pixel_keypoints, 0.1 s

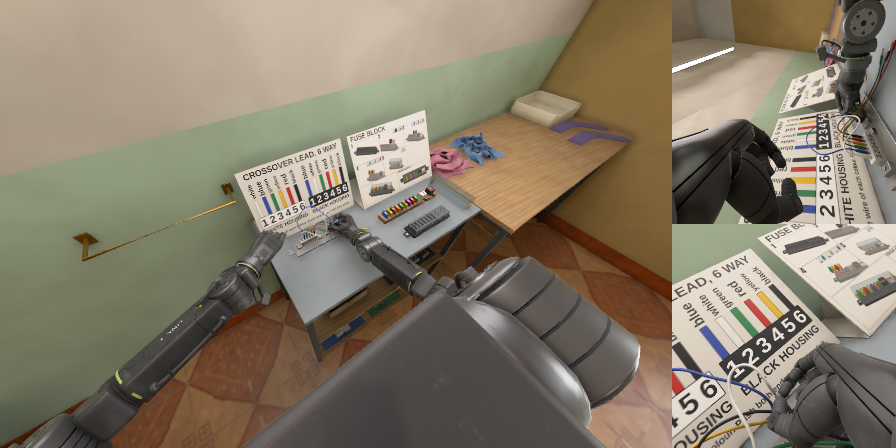R -16 -9 847, -91 -7 41, 33 -72 61, 0, tips 15 31 91, 16 45 93, 6 37 56, -8 35 50, -18 34 45. L -177 51 643, -17 -18 97, -67 75 2, 6, tips 15 -26 90, 15 -53 92, 5 -37 62, -8 -34 56, -18 -33 49. Base. Head -34 50. Camera 699, 0 -64 -77

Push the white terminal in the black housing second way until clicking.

R525498499t500503498i500497498m500500502r500500502l500499501 L433545500434532500442518500t500500500i500500500m500500500r500500500l501500499 B500500500 E501500
